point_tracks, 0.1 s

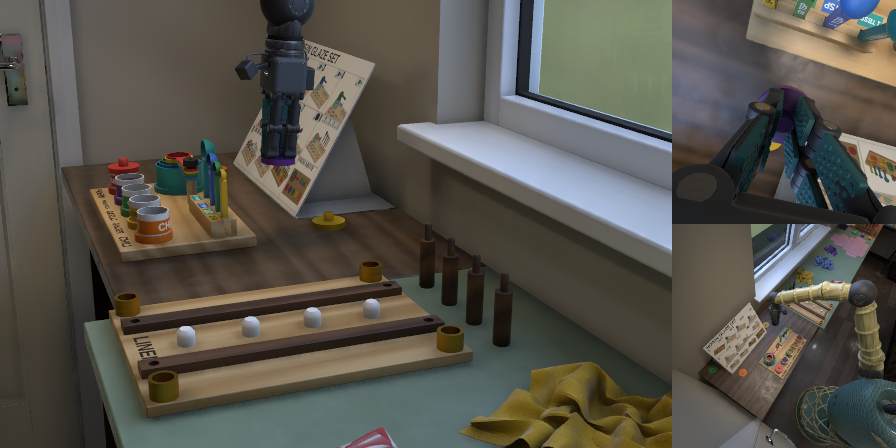R -94 -129 1568, -8 96 27, -35 -28 89, 14. Base. Camera 497, 0 -95 -30
0: (282.3, 71.2, 1.536)
1: (280.8, 146.6, 1.553)
2: (274.7, 142.3, 1.583)
base: (0.000, 0.000, 0.000)

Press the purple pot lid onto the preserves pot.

0: (255.6, 51.5, 1.556)
1: (251.8, 125.8, 1.575)
2: (247.3, 122.6, 1.600)
